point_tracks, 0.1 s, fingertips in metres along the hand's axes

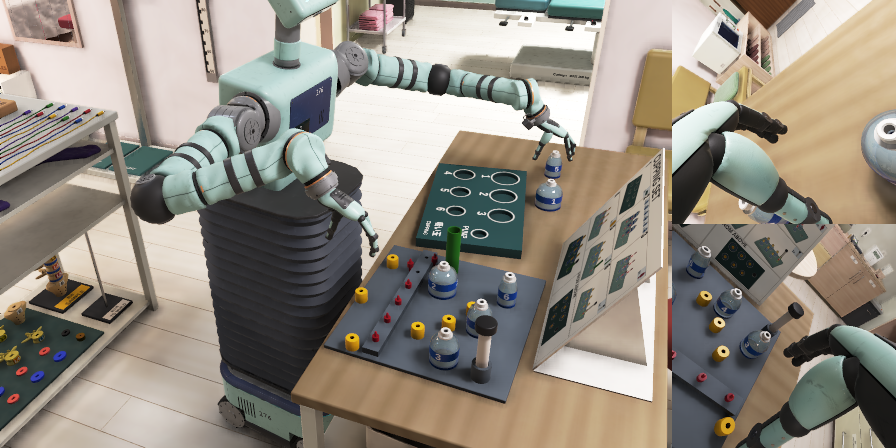R 30 35 1244, 3 84 53, 86 25 -45, 81, tips 13 -10 103, 18 89 104, 3 90 105. L 599 -186 1788, 3 85 53, -100 0 6, 81, tips 13 8 104, 20 -86 105, 5 -86 105. Base. Camera 925, -3 -85 -53
0: (349.2, 186.5, 1.180)
1: (328.2, 234.3, 1.267)
2: (373.6, 248.1, 1.221)
3 thumb: (0.013, -0.010, 0.103)
4 index: (0.018, 0.089, 0.104)
5 middle: (0.003, 0.090, 0.105)
10: (558.4, 114.9, 1.724)
11: (533.2, 155.6, 1.791)
12: (570.3, 155.5, 1.785)
13 thumb: (0.013, 0.008, 0.104)
14 index: (0.020, -0.086, 0.105)
15 middle: (0.005, -0.086, 0.105)
base: (0.000, 0.000, 0.000)

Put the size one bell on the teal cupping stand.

0: (349.2, 186.5, 1.180)
1: (328.3, 234.3, 1.267)
2: (373.7, 248.1, 1.221)
10: (558.8, 113.0, 1.717)
11: (533.5, 153.9, 1.783)
12: (570.8, 153.8, 1.777)
13 thumb: (0.013, 0.007, 0.105)
15 middle: (0.005, -0.086, 0.106)
